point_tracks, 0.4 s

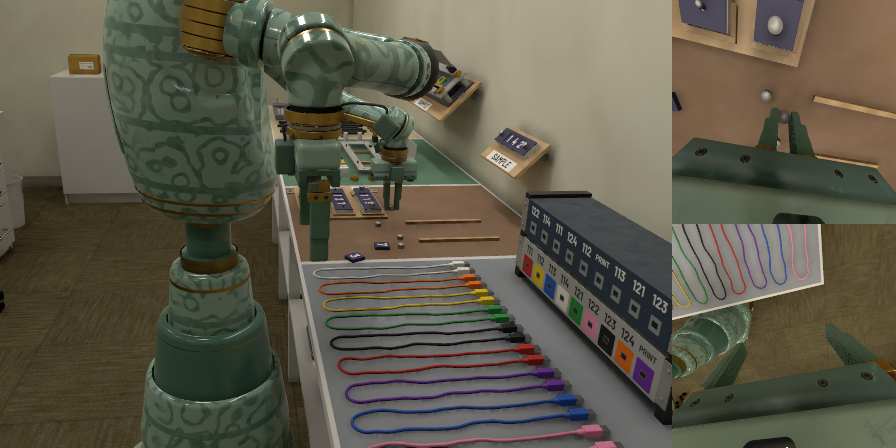R -28 10 751, -2 94 35, 15 35 -93, 110. L 144 -49 1587, -2 94 35, 99 -3 13, 15. Base. Camera 557, 3 -94 -34
0: (313.1, 134.1, 0.709)
1: (306.2, 213.3, 0.811)
2: (318.4, 251.4, 0.691)
10: (393.0, 158.8, 1.545)
11: (397.2, 203.8, 1.589)
12: (384.0, 204.1, 1.585)
base: (0.000, 0.000, 0.000)

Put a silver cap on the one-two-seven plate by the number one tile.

0: (312.9, 133.8, 0.709)
1: (306.1, 213.1, 0.811)
2: (318.3, 251.1, 0.691)
10: (371.6, 148.6, 1.619)
11: (374.6, 191.9, 1.663)
12: (364.5, 192.1, 1.659)
